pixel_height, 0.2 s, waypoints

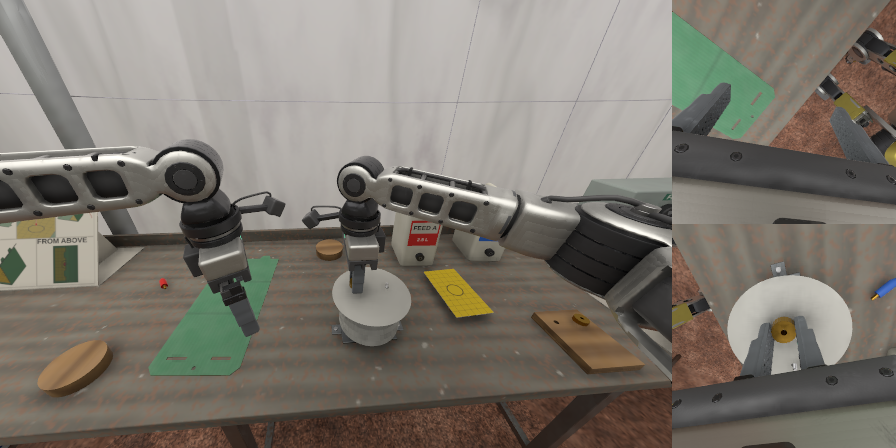R 40 314 336, 0 100 0, -7 0 100, 24. L -147 277 260, 8 100 4, 44 0 -90, 110. Base. Camera 460, 0 48 88, 100 0 0

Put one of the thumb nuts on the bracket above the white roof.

R355281144500500500477 L244296183 B500500500
